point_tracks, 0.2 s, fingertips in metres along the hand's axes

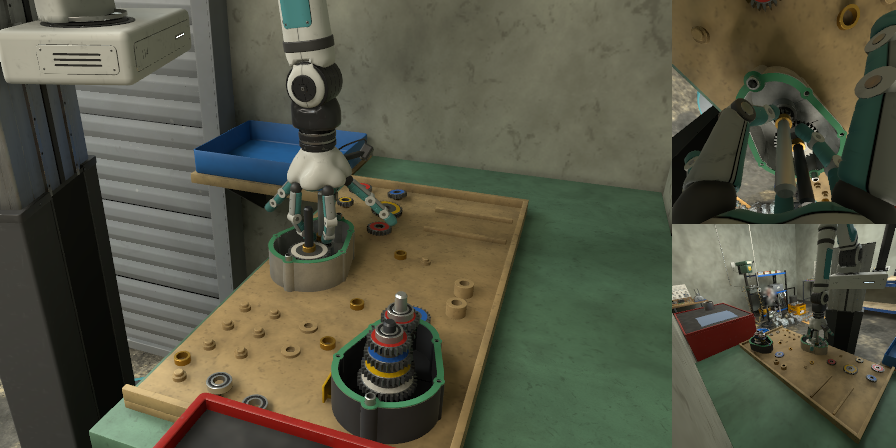R -23 10 1039, 4 90 44, -32 43 -85, 29, tips 0 -22 147, 112 -36 130, 13 19 147, -13 18 147, -113 -37 129. Base. Camera 527, 0 -90 -43
0: (318.0, 162.6, 0.987)
1: (326.3, 222.6, 1.060)
2: (316.7, 235.0, 1.019)
3 thumb: (0.000, -0.022, 0.147)
4 index: (0.112, -0.036, 0.130)
5 middle: (0.013, 0.019, 0.147)
6 ring: (-0.013, 0.018, 0.147)
7 little: (-0.113, -0.037, 0.129)
base: (0.000, 0.000, 0.000)

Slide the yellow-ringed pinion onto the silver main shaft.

0: (317.9, 151.5, 0.978)
1: (326.3, 212.7, 1.052)
2: (316.5, 224.8, 1.010)
7 little: (-0.113, -0.037, 0.130)
